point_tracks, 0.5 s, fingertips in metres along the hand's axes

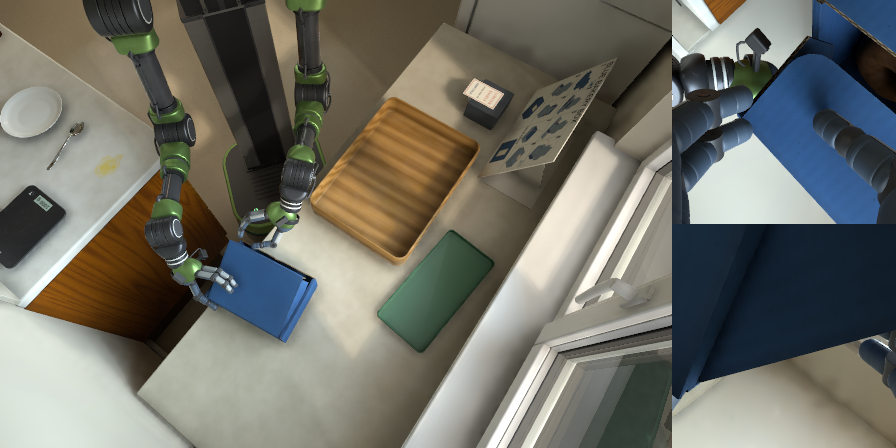R -317 200 1237, 77 63 13, 57 -58 -58, 96, tips 0 -57 145, 12 56 147, -12 56 146. L -240 40 1239, -81 54 22, 58 71 41, 37, tips 0 27 145, 12 -27 147, -12 -27 146. Base. Camera 2120, -3 -37 -93
0: (185.2, 268.5, 1.221)
1: (211.7, 305.0, 1.271)
2: (229.3, 284.8, 1.203)
3 thumb: (0.000, -0.057, 0.145)
4 index: (0.012, 0.056, 0.147)
5 middle: (-0.012, 0.056, 0.146)
10: (282.4, 213.9, 1.213)
11: (255.1, 244.7, 1.251)
12: (241.5, 230.4, 1.227)
13 thumb: (0.000, 0.027, 0.145)
14 index: (0.012, -0.027, 0.147)
15 middle: (-0.012, -0.027, 0.146)
base: (0.000, 0.000, 0.000)

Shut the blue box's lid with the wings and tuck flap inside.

0: (186.6, 265.3, 1.230)
1: (210.9, 303.8, 1.272)
2: (231.4, 280.8, 1.217)
4 index: (0.012, 0.057, 0.146)
10: (284.7, 216.7, 1.235)
11: (258.0, 247.0, 1.275)
12: (243.7, 231.6, 1.250)
13 thumb: (0.000, 0.032, 0.146)
14 index: (0.012, -0.028, 0.147)
